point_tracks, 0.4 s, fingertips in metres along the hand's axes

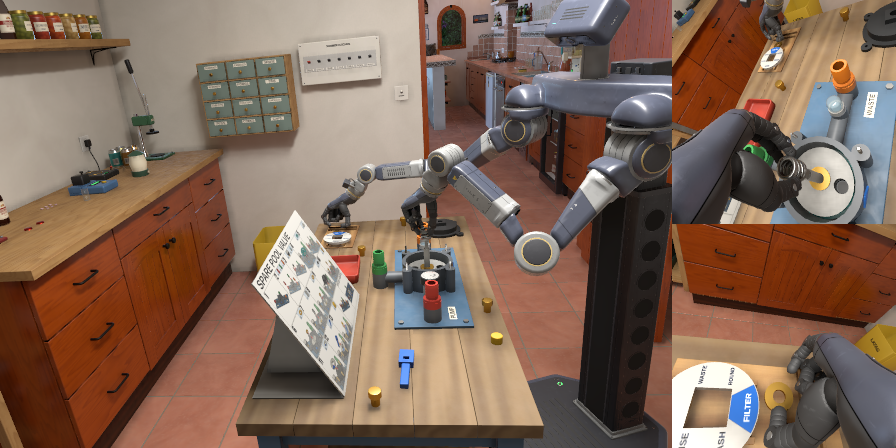R 0 16 1825, -5 99 9, -85 -9 52, 26, tips 16 18 106, 17 75 108, 6 43 74, -10 40 66, -22 40 59. L 243 16 1348, 17 93 32, 61 15 -78, 20, tips 16 -28 124, 25 -63 126, 7 -63 126, -10 -43 56, -22 -42 51. Base. Camera 659, -10 -93 -34
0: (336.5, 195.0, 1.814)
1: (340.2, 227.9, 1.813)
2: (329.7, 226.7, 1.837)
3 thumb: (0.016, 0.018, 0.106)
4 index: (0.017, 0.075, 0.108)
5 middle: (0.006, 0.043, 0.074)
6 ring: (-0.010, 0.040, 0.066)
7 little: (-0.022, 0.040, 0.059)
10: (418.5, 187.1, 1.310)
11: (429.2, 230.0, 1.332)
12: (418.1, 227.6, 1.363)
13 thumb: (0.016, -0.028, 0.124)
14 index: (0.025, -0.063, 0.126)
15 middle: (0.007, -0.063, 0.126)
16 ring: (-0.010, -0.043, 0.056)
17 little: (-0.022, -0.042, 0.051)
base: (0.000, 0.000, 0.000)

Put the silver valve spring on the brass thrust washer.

0: (336.5, 195.1, 1.814)
1: (340.2, 227.9, 1.813)
2: (329.7, 226.8, 1.837)
6 ring: (-0.010, 0.040, 0.065)
7 little: (-0.021, 0.040, 0.059)
10: (419.0, 197.9, 1.319)
11: (427.5, 239.9, 1.348)
12: (420.6, 238.2, 1.367)
13 thumb: (0.017, -0.043, 0.120)
14 index: (0.023, -0.055, 0.123)
15 middle: (0.006, -0.057, 0.123)
